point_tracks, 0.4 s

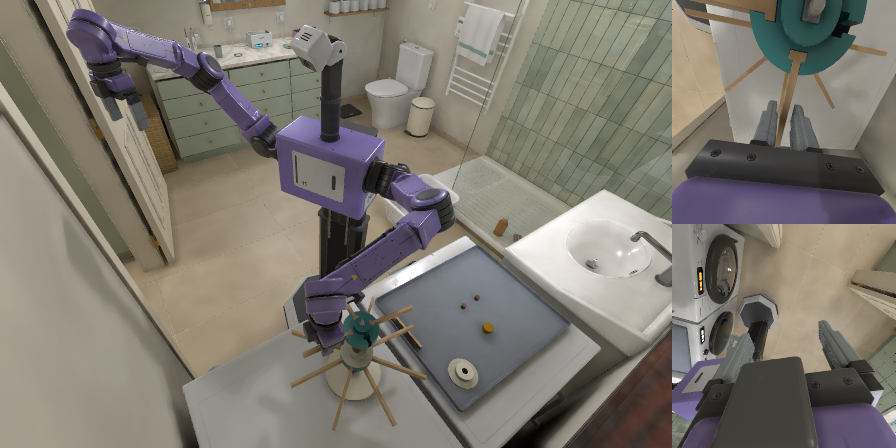R -558 -280 882, -4 71 70, -88 -35 31, 94. L -27 287 778, -4 71 70, 43 65 -63, 22. Base. Camera 1022, 4 -71 -70
0: (108.1, 73.1, 0.798)
1: (143.0, 124.5, 0.864)
2: (113.8, 113.9, 0.899)
10: (324.3, 318.4, 0.693)
11: (327.4, 351.7, 0.765)
12: (320.1, 336.2, 0.791)
base: (0.000, 0.000, 0.000)

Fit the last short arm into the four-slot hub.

0: (108.1, 73.1, 0.798)
1: (143.0, 124.5, 0.864)
2: (113.8, 113.8, 0.899)
10: (325.2, 313.2, 0.677)
11: (328.0, 347.6, 0.748)
12: (320.5, 331.9, 0.774)
